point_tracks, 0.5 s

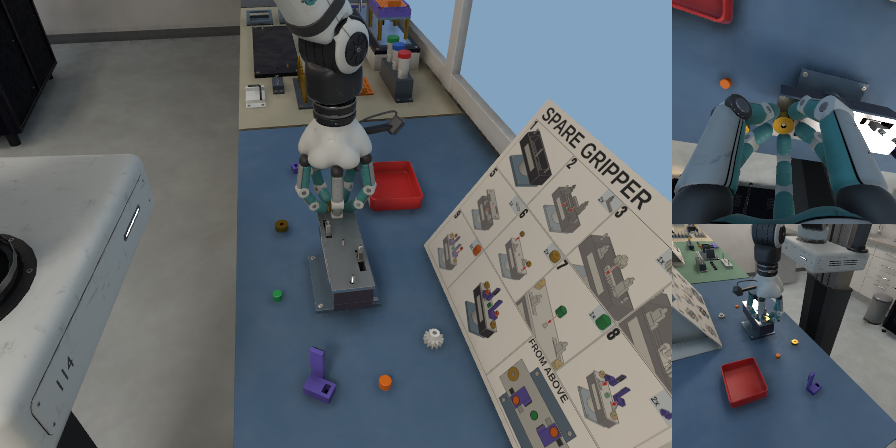R -1 -34 740, 1 77 64, -54 54 -64, 26, tips 0 -22 145, 21 -7 145, 13 17 145, -12 17 145, -21 -7 145. Camera 548, 0 -77 -64
0: (333.9, 134.9, 0.663)
1: (342.3, 194.5, 0.755)
2: (326.6, 209.5, 0.725)
3: (0.000, -0.022, 0.145)
4: (0.021, -0.007, 0.145)
5: (0.013, 0.017, 0.145)
6: (-0.012, 0.017, 0.145)
7: (-0.021, -0.007, 0.145)

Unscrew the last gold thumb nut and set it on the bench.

0: (334.7, 136.2, 0.665)
1: (341.0, 196.5, 0.755)
2: (327.5, 209.7, 0.728)
3: (0.000, -0.019, 0.146)
4: (0.017, -0.006, 0.147)
5: (0.010, 0.014, 0.147)
6: (-0.011, 0.015, 0.146)
7: (-0.017, -0.005, 0.147)
